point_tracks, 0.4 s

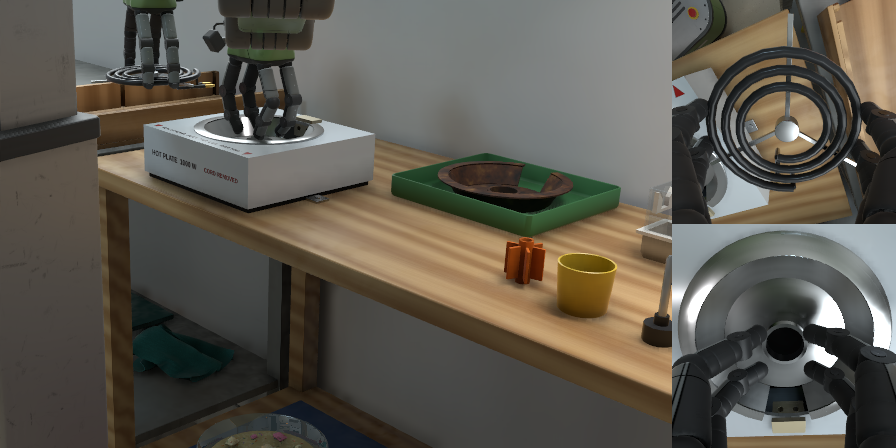R -107 -138 1375, -4 95 31, -69 -25 68, 29, tips 19 -21 146, 18 24 146, -18 26 146, -18 -23 146. L -277 -228 1471, -4 95 31, -37 -30 88, 124, tips 19 70 147, 18 -70 146, -18 -71 147, -18 69 147. Base. Camera 384, 4 -95 -31
0: (259.9, 37.9, 1.337)
1: (269.9, 127.7, 1.358)
2: (247.3, 121.2, 1.391)
3: (0.019, -0.021, 0.146)
4: (0.018, 0.024, 0.146)
5: (-0.018, 0.026, 0.146)
6: (-0.018, -0.023, 0.146)
10: (148.5, -11.8, 1.434)
11: (140.6, 62.6, 1.534)
12: (160.4, 78.8, 1.408)
13: (0.019, 0.070, 0.147)
14: (0.018, -0.070, 0.146)
15: (-0.018, -0.071, 0.147)
16: (-0.018, 0.069, 0.147)
base: (0.000, 0.000, 0.000)

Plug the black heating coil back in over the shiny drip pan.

0: (279.9, 11.8, 1.276)
1: (292.0, 106.9, 1.293)
2: (264.0, 99.6, 1.333)
3: (0.019, -0.027, 0.146)
4: (0.018, 0.027, 0.146)
5: (-0.018, 0.027, 0.146)
6: (-0.018, -0.026, 0.146)
10: (170.5, -8.8, 1.404)
11: (158.3, 67.9, 1.496)
12: (185.9, 82.5, 1.387)
13: (0.018, 0.038, 0.151)
14: (0.020, -0.019, 0.148)
15: (-0.016, -0.018, 0.149)
16: (-0.016, 0.015, 0.148)
